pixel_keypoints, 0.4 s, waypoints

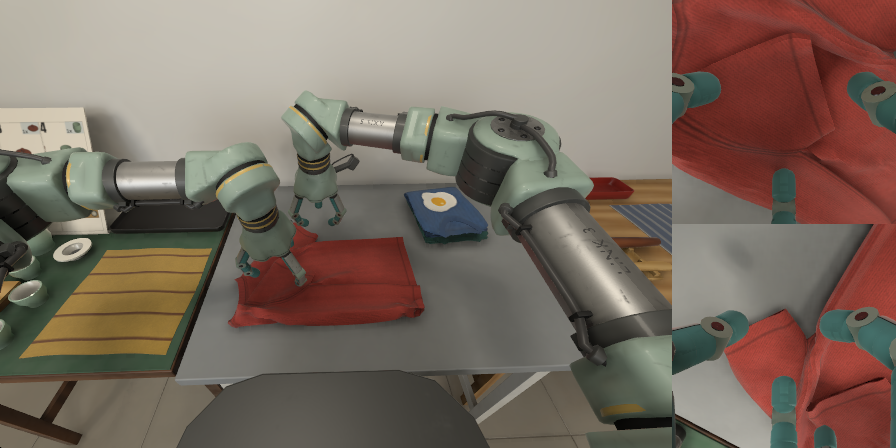R -41 -21 628, 0 60 80, 3 80 -60, 52, tips 0 -34 147, 30 17 146, -29 17 147. L -111 80 547, 5 59 80, 22 -79 57, 88, tips 0 52 147, 45 -26 147, -45 -26 147. Base. Camera 486, 0 -74 -67

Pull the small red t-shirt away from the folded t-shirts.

R450440540459472539456511540t500500500i500500500m501500500 L430527514454539514435614509t500500500i501500500m500500500 B500500500
